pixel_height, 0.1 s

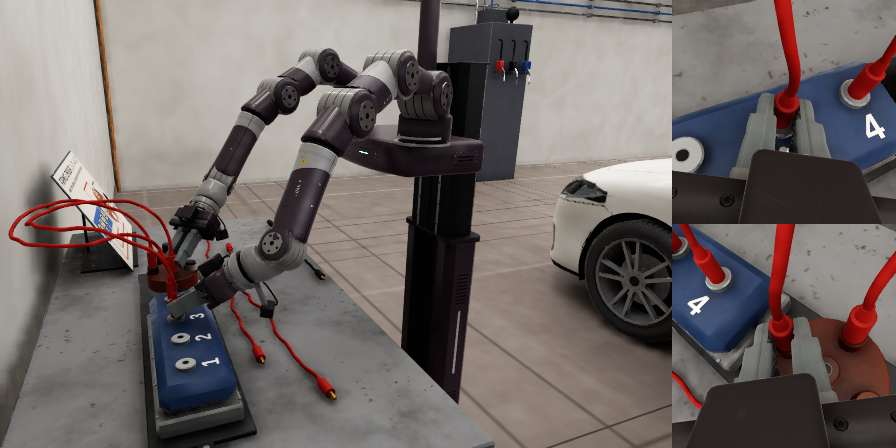R -340 382 980, -28 60 -75, -94 -1 35, 16. L -271 395 788, -84 53 11, 14 2 99, 17. Base. Camera 510, 0 29 96, 100 -2 0

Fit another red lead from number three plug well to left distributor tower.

R174258127501500500484 L179305114500500500483 B500500500
